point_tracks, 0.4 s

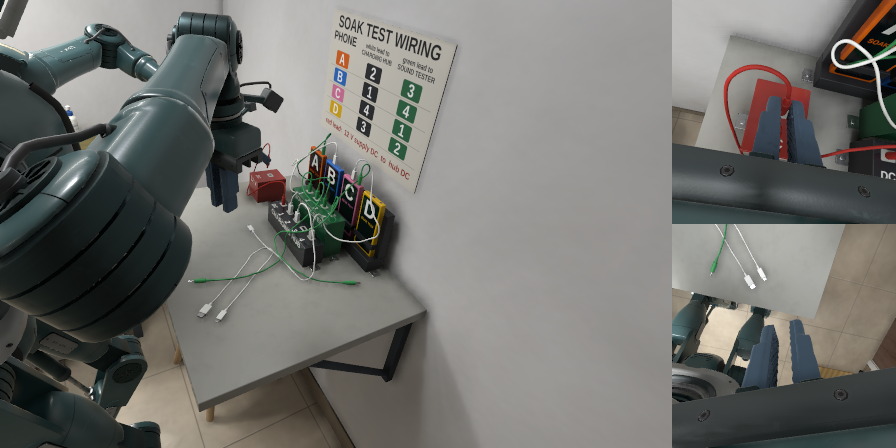R -162 -35 549, -10 80 60, 83 39 -39, 13. L -208 -191 1110, 51 43 74, 52 53 -67, 8. Base. Camera 606, 14 -82 -55
0: (215.5, 119.4, 0.477)
1: (215.2, 194.6, 0.555)
2: (231.4, 203.0, 0.543)
10: (234.9, 133.1, 1.020)
11: (266.0, 159.7, 1.100)
12: (262.1, 155.7, 1.119)
base: (0.000, 0.000, 0.000)

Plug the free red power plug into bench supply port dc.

0: (215.9, 119.5, 0.478)
1: (215.6, 194.7, 0.556)
2: (231.7, 203.1, 0.543)
10: (236.2, 140.2, 1.032)
11: (268.0, 163.9, 1.114)
12: (265.3, 161.0, 1.127)
